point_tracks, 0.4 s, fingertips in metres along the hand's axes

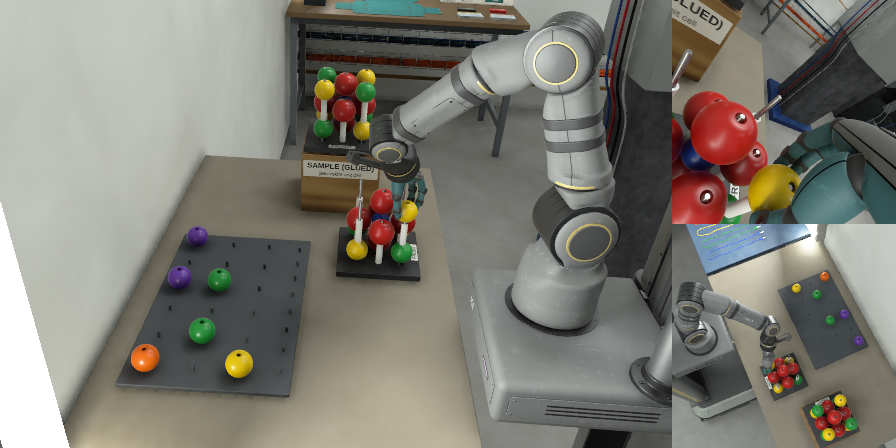R 135 -29 1200, -4 85 52, 61 -39 69, 37, tips 13 15 105, 18 64 105, 3 65 105. Base. Camera 747, 4 -85 -53
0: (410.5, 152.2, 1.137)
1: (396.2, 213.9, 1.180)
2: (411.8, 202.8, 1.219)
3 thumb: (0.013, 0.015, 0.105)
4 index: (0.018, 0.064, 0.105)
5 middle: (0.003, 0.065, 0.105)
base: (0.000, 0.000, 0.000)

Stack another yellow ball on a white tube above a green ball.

0: (410.5, 155.3, 1.140)
1: (398.2, 215.2, 1.188)
2: (409.7, 207.0, 1.217)
3 thumb: (0.014, 0.032, 0.101)
4 index: (0.017, 0.054, 0.103)
5 middle: (0.003, 0.061, 0.104)
